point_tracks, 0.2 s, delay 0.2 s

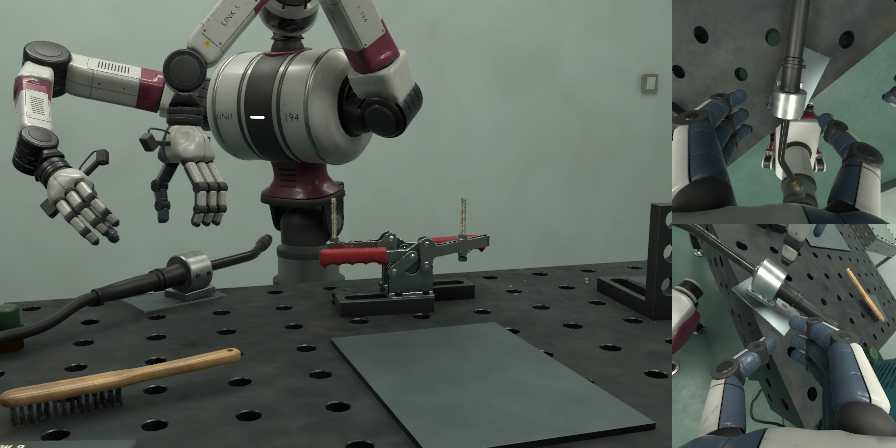R -399 12 1341, 67 63 -38, -20 -34 -92, 14, tips 0 -17 145, 23 15 147, 0 15 147, -23 15 147. L -251 -16 1283, -1 100 6, -82 -4 57, 82, tips 0 50 145, 23 -49 146, 0 -49 146, -23 -49 146. Camera 354, -1 -98 -18
0: (67.7, 187.7, 1.387)
1: (109.7, 233.5, 1.356)
2: (100.4, 226.9, 1.325)
3: (0.000, -0.017, 0.145)
4: (0.023, 0.015, 0.147)
5: (0.000, 0.015, 0.147)
6: (-0.023, 0.015, 0.147)
10: (183.7, 141.0, 1.276)
11: (162.5, 212.5, 1.312)
12: (205.7, 214.8, 1.254)
13: (0.000, 0.050, 0.145)
14: (0.023, -0.049, 0.146)
15: (0.000, -0.049, 0.146)
16: (-0.023, -0.049, 0.146)

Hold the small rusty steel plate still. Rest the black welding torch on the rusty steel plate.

0: (67.6, 187.9, 1.386)
1: (109.7, 233.7, 1.356)
2: (100.4, 227.0, 1.325)
3: (0.000, -0.018, 0.145)
10: (183.8, 142.7, 1.276)
11: (162.5, 214.1, 1.313)
12: (205.9, 216.5, 1.254)
13: (0.000, 0.051, 0.145)
14: (0.023, -0.050, 0.146)
